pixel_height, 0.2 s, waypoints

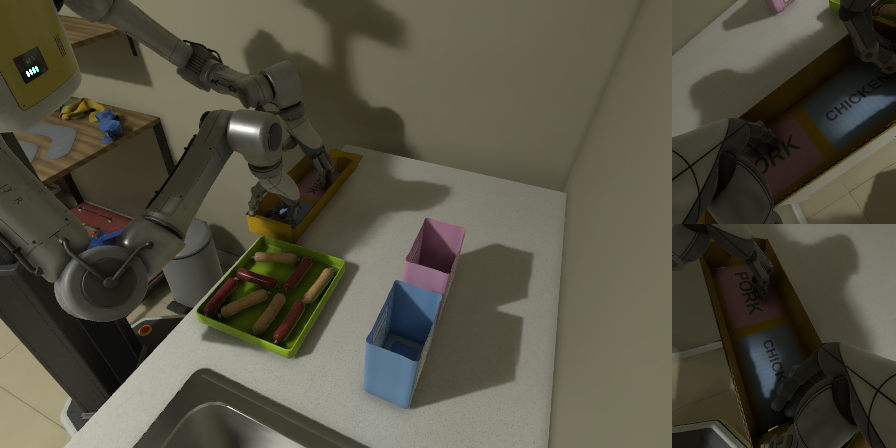R -167 556 704, -54 84 6, 82 50 26, 26, tips 14 26 135, 25 66 135, 7 69 135, -10 75 132. L -111 572 901, -32 93 16, -85 -36 39, 104, tips 7 27 125, 25 -130 124, 6 -128 124, -11 -130 120. Base. Camera 607, -1 64 77, 100 1 0

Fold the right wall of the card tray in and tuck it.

R265217037499502500488t501510498i500500500m500501500r499498500 L296174023503499508500t500501499i500500500m497483496r500501500 B500500500
